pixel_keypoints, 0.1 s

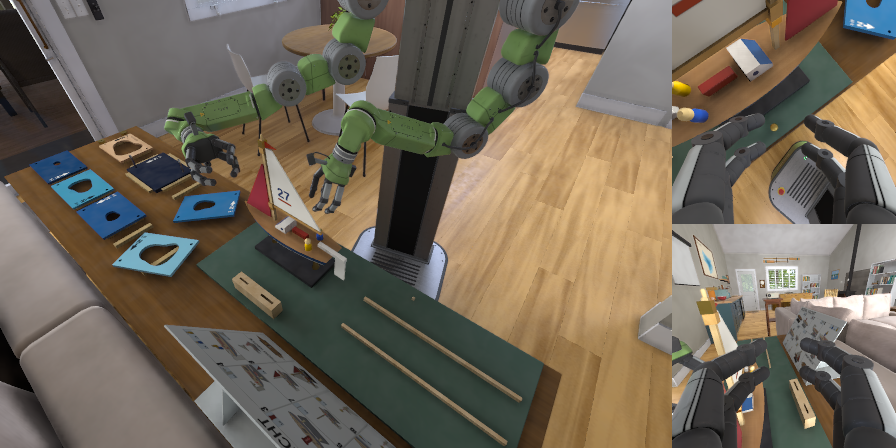R -270 -124 740, 61 60 -52, -79 44 -42, 36, tips 18 -26 146, 18 26 146, -18 26 147, -18 -25 147. L -45 -63 895, -41 72 56, -23 -68 70, 43, tips 19 30 147, 18 -29 147, -18 -29 147, -18 29 147. Base. Camera 1452, -1 -72 -70

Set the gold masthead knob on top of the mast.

R365383500395414498374425502t500501500i500501500m500500500r500500499 L501438532481478525488499527t500500499i500500500m500500500r500501500 B500500500
